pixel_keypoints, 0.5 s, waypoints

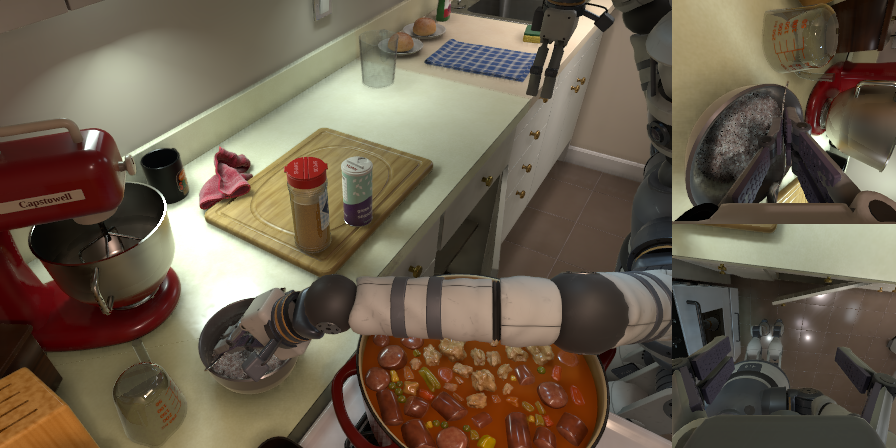R 414 -278 983, 5 76 64, 49 -58 65, 120. L -154 176 741, -65 36 67, -66 -70 -27, 2. Camera 687, -5 -76 -64

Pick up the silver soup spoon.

R722194499699310497716267501 L448633499395659496404670495
